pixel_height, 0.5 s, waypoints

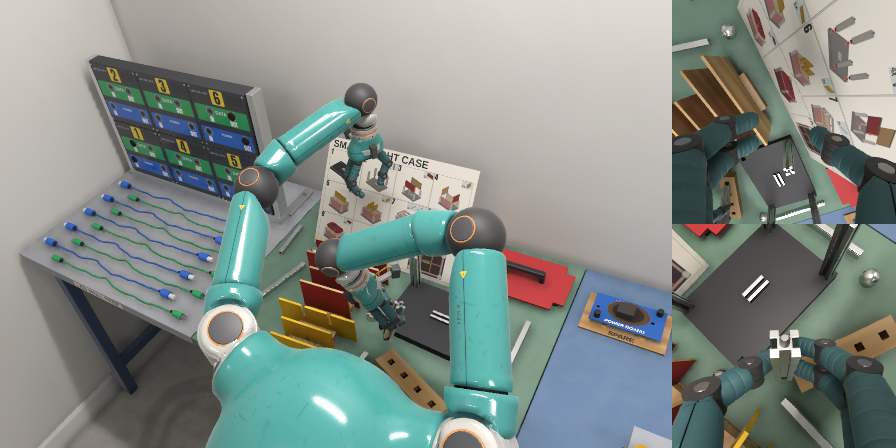R 7 992 842, 45 89 10, 19 1 -98, 13, tips 0 -15 145, 12 15 146, -12 15 146. L -23 874 1152, 0 100 0, 87 0 50, 45, tips 0 32 145, 12 -30 146, -12 -30 146. Base. Camera 1124, -8 65 76, 99 12 0

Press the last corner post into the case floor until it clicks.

R385299121512436476487t500533480i500472486m500476488 L369184250500500500501t500500500i500500500m500500500
